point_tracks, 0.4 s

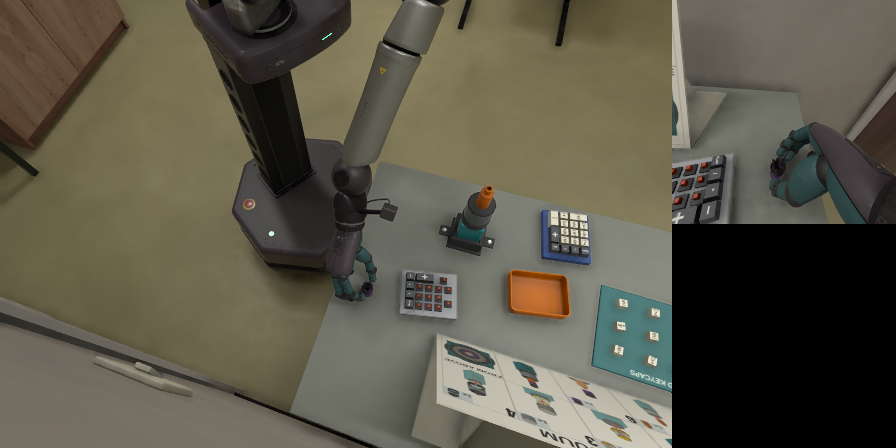R 59 128 896, 44 65 62, -63 72 -30, 32, tips 15 23 124, 24 70 125, 6 71 125, -10 41 66, -22 39 60. Base. Camera 891, -7 -44 -89
0: (337.9, 249.5, 0.822)
1: (371.1, 275.4, 0.904)
2: (355.7, 294.5, 0.888)
3: (0.015, 0.023, 0.124)
4: (0.024, 0.070, 0.125)
5: (0.006, 0.071, 0.125)
6: (-0.010, 0.041, 0.066)
7: (-0.022, 0.039, 0.060)
base: (0.000, 0.000, 0.000)

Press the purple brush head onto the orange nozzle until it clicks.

0: (339.5, 251.3, 0.825)
1: (370.6, 279.2, 0.905)
2: (358.9, 293.7, 0.893)
3: (0.015, 0.029, 0.124)
4: (0.024, 0.062, 0.125)
5: (0.006, 0.064, 0.125)
6: (-0.010, 0.041, 0.065)
